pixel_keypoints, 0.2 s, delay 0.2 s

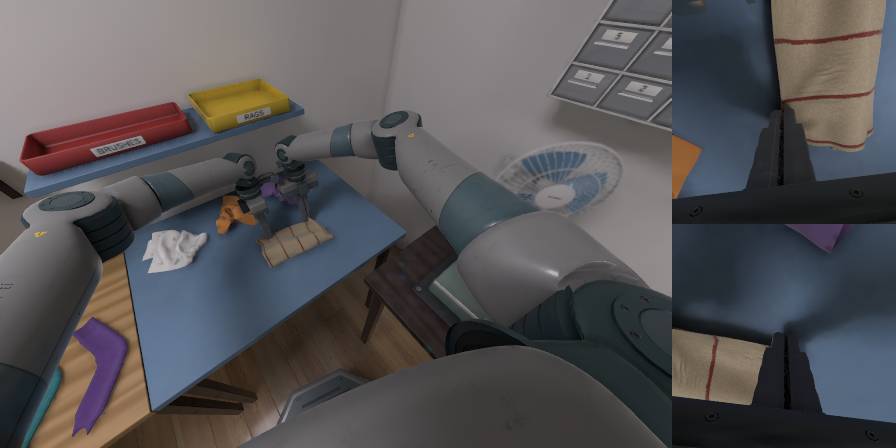R -110 -27 843, 11 76 64, 82 -43 37, 2. L -238 37 789, 12 76 64, 55 48 -68, 2. Base. Head -23 49. Camera 651, 0 -65 -76

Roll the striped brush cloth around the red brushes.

R462446504465490501473484506 L419472505433517498430510508 B500500500
